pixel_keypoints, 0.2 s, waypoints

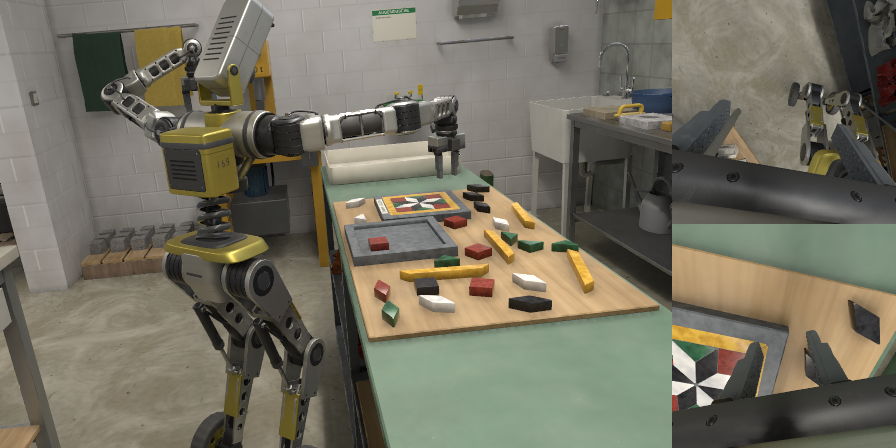R 349 -160 1774, 8 95 31, 87 -21 44, 48. L -454 -379 1917, 8 95 31, 83 10 -55, 110. Base. Camera 1368, -8 -95 -31

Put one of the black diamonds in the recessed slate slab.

R624373482615433483634428480 L361278500 B500500500
